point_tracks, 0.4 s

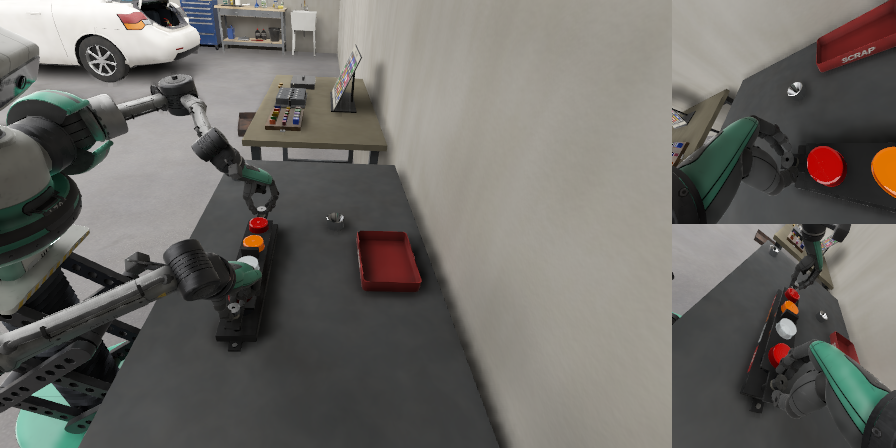R -195 159 640, -5 82 57, 18 -56 81, 24, tips 14 28 124, 24 67 125, 5 66 125, -10 42 56, -22 42 51. L -203 -45 921, -6 81 58, -83 28 -48, 24, tips 18 -26 124, 23 -65 125, 6 -66 125, -10 -43 56, -22 -41 51. Base. Camera 596, 5 -81 -58
0: (223.5, 258.8, 0.572)
1: (227.1, 315.7, 0.622)
2: (237.0, 298.2, 0.658)
3: (0.014, 0.028, 0.124)
4: (0.024, 0.067, 0.125)
5: (0.005, 0.066, 0.125)
6: (-0.010, 0.042, 0.056)
7: (-0.022, 0.042, 0.051)
10: (257.6, 166.8, 0.850)
11: (253.1, 208.8, 0.910)
12: (268.3, 204.6, 0.931)
13: (0.018, -0.026, 0.124)
14: (0.023, -0.065, 0.125)
15: (0.006, -0.066, 0.125)
16: (-0.010, -0.043, 0.056)
17: (-0.022, -0.041, 0.051)
base: (0.000, 0.000, 0.000)

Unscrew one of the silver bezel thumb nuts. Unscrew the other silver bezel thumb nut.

0: (222.6, 258.8, 0.572)
1: (218.7, 311.5, 0.630)
2: (244.7, 300.7, 0.654)
3: (0.015, 0.024, 0.124)
4: (0.024, 0.070, 0.125)
5: (0.006, 0.070, 0.125)
6: (-0.010, 0.040, 0.063)
7: (-0.021, 0.039, 0.058)
10: (257.3, 167.4, 0.851)
11: (251.9, 205.6, 0.925)
12: (269.4, 208.9, 0.917)
13: (0.015, -0.023, 0.124)
14: (0.024, -0.070, 0.126)
15: (0.006, -0.069, 0.126)
16: (-0.010, -0.039, 0.063)
17: (-0.021, -0.039, 0.056)
